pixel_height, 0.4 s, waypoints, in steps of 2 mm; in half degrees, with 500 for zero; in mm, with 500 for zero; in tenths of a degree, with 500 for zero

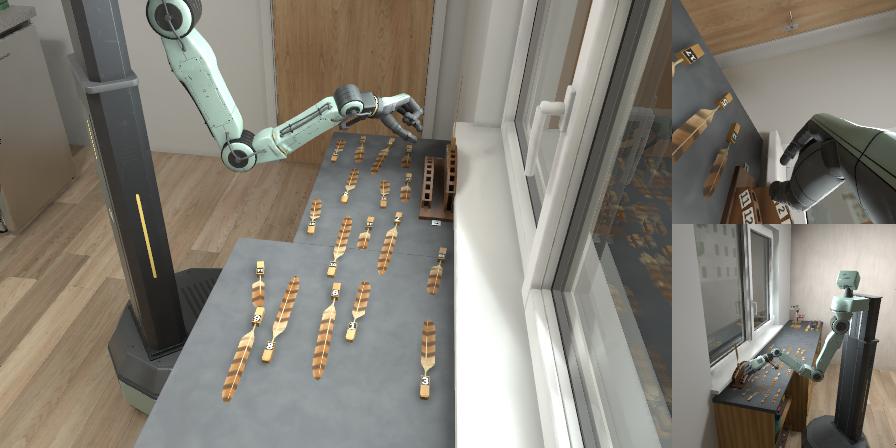R 239 772 1588, 71 70 -9, 40 -29 87, 16, tips 19 32 149, 20 81 151, 8 52 89, -13 49 79. Base. Camera 1643, 0 57 82, 100 -1 0

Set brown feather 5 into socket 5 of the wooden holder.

R408130430528532535499t500500500i500500500m500500500r500500500 B500500500
